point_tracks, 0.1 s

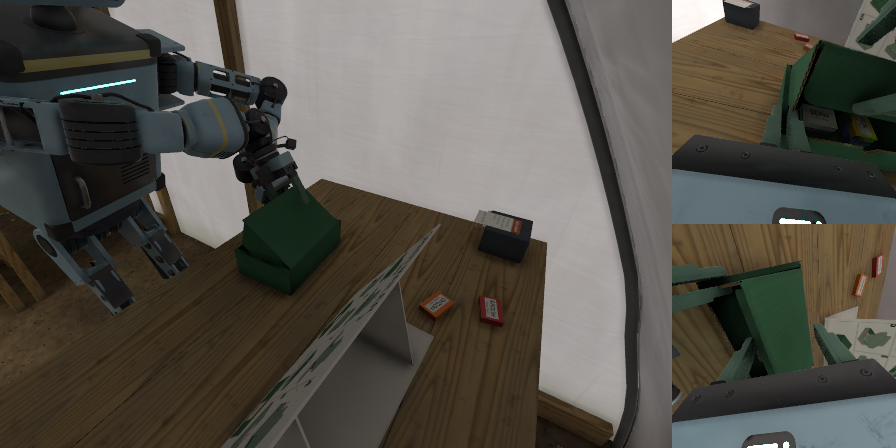R -113 -53 793, 44 86 27, 76 -19 -62, 80. L -109 -49 907, 80 58 -16, -49 48 -73, 9. Base. Camera 544, 1 -83 -56
0: (267.8, 159.9, 0.760)
1: (278.4, 206.7, 0.824)
2: (304.6, 197.7, 0.762)
10: (266.8, 183.5, 0.926)
11: (295.0, 208.6, 0.896)
12: (300.7, 204.3, 0.917)
base: (0.000, 0.000, 0.000)

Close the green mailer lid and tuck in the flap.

0: (273.9, 160.4, 0.750)
1: (283.0, 207.4, 0.816)
2: (310.3, 199.7, 0.755)
10: (266.7, 183.8, 0.927)
11: (295.7, 208.0, 0.899)
12: (299.7, 205.0, 0.914)
